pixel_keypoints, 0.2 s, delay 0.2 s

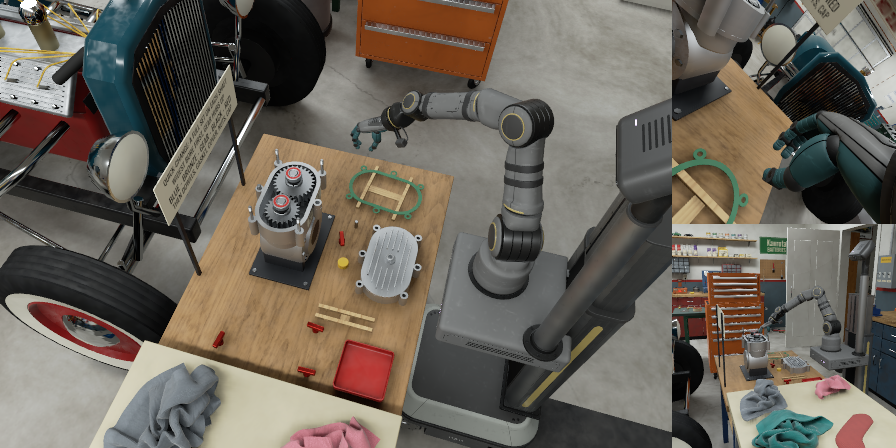R 80 -217 1535, -10 53 84, -94 -32 8, 23, tips 13 21 105, 20 57 105, 5 57 105. Base. Camera 2028, 1 -56 -83

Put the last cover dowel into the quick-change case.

R548339531547386530535381529t500500500i500501500m500500500 B500500500
